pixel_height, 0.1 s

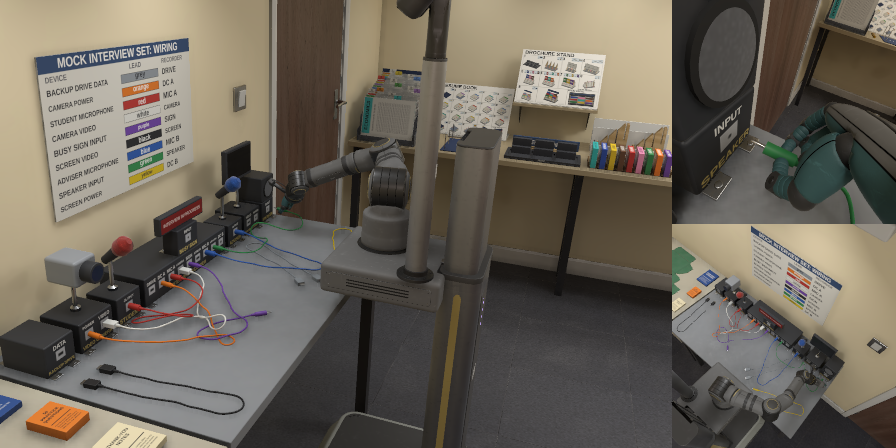R -159 772 2087, -48 86 17, 34 0 94, 0, tips 14 32 89, 15 50 91, 6 38 53. Base. Camera 806, 1 36 93, 100 -4 0

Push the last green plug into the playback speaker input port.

R278212032501500500500t503514492i503486491m500500500 B500500500
